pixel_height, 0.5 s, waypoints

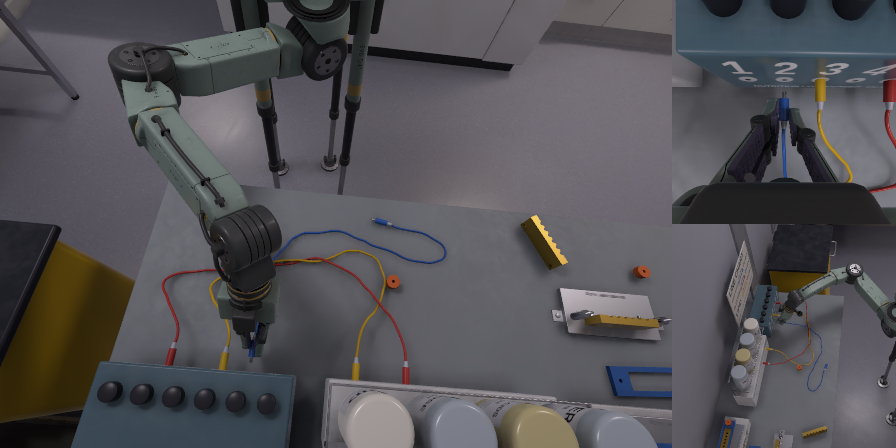R -101 625 52, -6 90 -43, -100 -3 8, 12. Base. Camera 697, 6 91 41, 100 -7 0

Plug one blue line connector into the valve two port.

R252342072500500500488 B500500500
